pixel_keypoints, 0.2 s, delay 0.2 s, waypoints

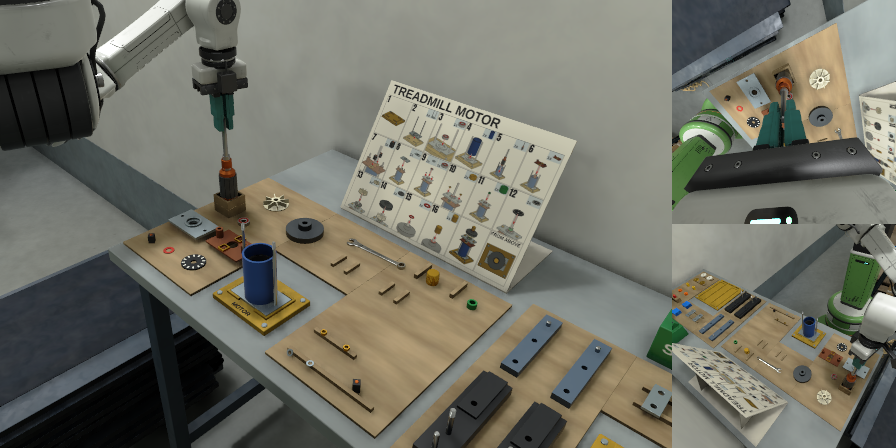R -227 -204 1173, -3 84 54, 84 -27 47, 9. Base. Camera 686, 3 -84 -55

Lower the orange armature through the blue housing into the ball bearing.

R382224476381316479391314476 B500500500
